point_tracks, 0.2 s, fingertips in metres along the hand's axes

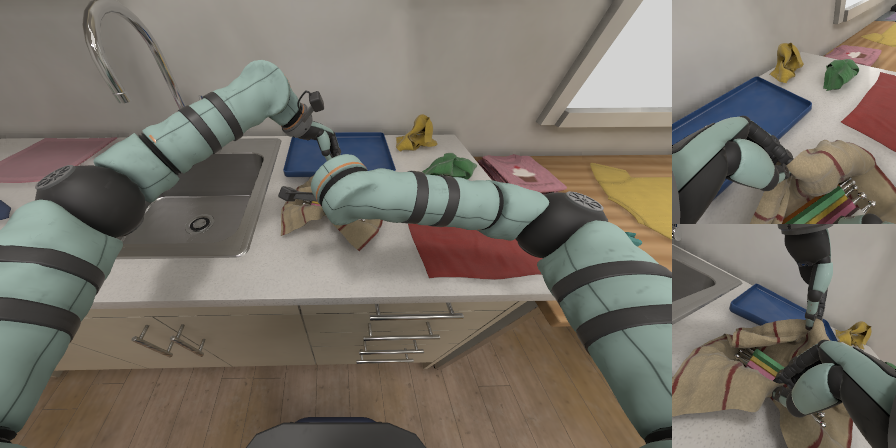R -20 -31 491, -27 52 81, 26 -77 58, 0, tips 12 39 101, 18 45 105, 4 46 104. L 2 -133 513, 42 83 37, -36 53 -77, 0, tips 6 -42 101, 17 -39 103, 4 -49 107. Base. Head 0 35. Camera 1293, 0 -68 -73
0: (341.9, 170.0, 0.393)
1: (324.6, 212.4, 0.485)
2: (327.2, 205.7, 0.496)
3 thumb: (0.012, 0.039, 0.101)
4 index: (0.018, 0.045, 0.105)
5 middle: (0.004, 0.046, 0.104)
10: (312.3, 111.7, 0.468)
11: (334.5, 166.3, 0.505)
12: (337.6, 163.4, 0.521)
13 thumb: (0.006, -0.042, 0.101)
14 index: (0.017, -0.039, 0.103)
15 middle: (0.004, -0.049, 0.107)
base: (0.000, 0.000, 0.000)
head: (0.000, 0.611)

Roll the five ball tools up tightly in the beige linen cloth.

0: (346.2, 169.5, 0.393)
1: (325.0, 209.6, 0.486)
2: (327.9, 203.0, 0.497)
3 thumb: (0.016, 0.061, 0.089)
4 index: (0.016, 0.028, 0.096)
5 middle: (0.004, 0.037, 0.100)
10: (312.6, 111.6, 0.470)
11: (334.5, 166.1, 0.507)
12: (337.6, 163.3, 0.522)
13 thumb: (0.014, -0.049, 0.099)
14 index: (0.017, -0.037, 0.102)
15 middle: (0.004, -0.040, 0.103)
